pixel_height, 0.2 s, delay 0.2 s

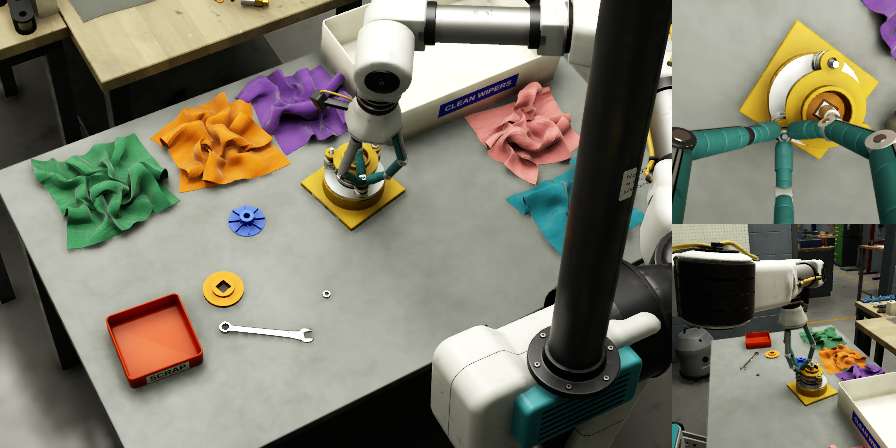R 121 1380 1051, -2 100 9, 69 -5 73, 6, tips 0 -10 199, 8 5 199, -8 5 199. Base. Camera 1468, 5 82 57, 100 -6 0

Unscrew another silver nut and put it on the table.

R362175088502388489494t500506498i496495497m504497498 B500500500
